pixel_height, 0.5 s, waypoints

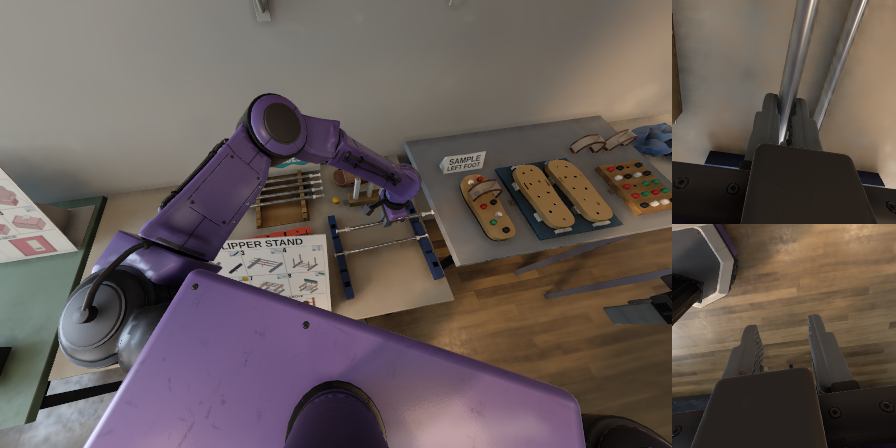R 513 416 41, 0 100 0, 98 0 22, 42. L 166 656 344, 0 100 0, 22 0 -98, 13. Base. Head 17 63. Camera 749, 0 89 45, 100 0 0

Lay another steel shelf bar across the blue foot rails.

R630311332500500500500 L376228031500500500487 B500500500 E499500
